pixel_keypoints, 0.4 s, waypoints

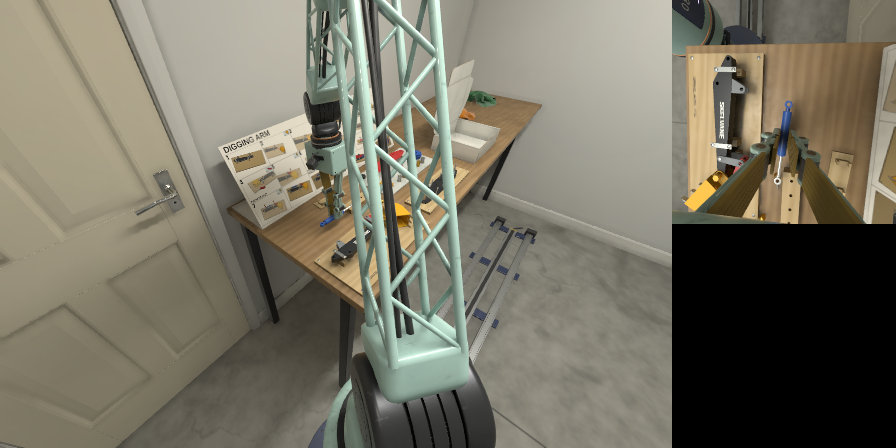R -3 -45 930, 10 80 59, -69 -37 62, 16. Base. Head -49 42. Camera 659, 0 -74 -67

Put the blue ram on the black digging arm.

R499453434506504442502500433 B500500500
